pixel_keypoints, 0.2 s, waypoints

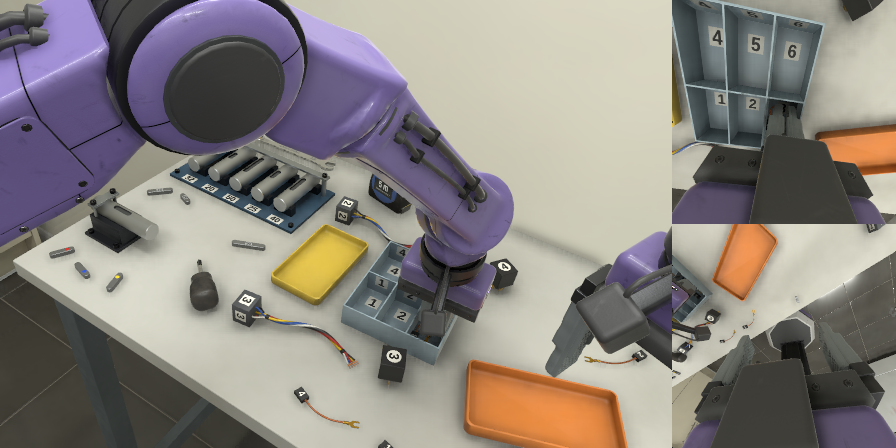R 204 129 386, -8 77 63, 58 55 -60, 94. L 123 128 691, -1 69 73, 87 37 -34, 6. Base. Camera 544, 8 -77 -63

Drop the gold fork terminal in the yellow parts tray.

R867596499722689499861865499 L613561499610660498587643500 B500500500
